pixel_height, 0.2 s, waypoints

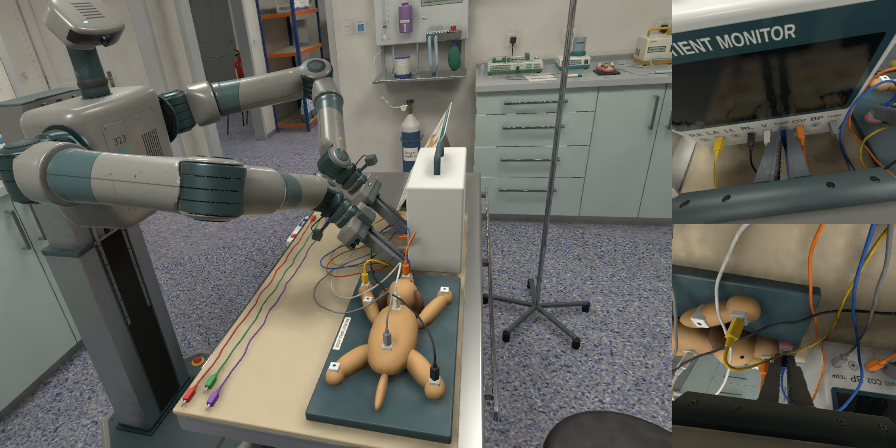R 99 567 897, 69 69 -20, 27 0 96, 11. L 129 569 1084, 67 72 -18, -26 0 -96, 11. Base. Camera 641, -4 44 89, 99 10 0

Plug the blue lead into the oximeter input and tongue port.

R401269059500500502489 L408226073499500498489 B500500500
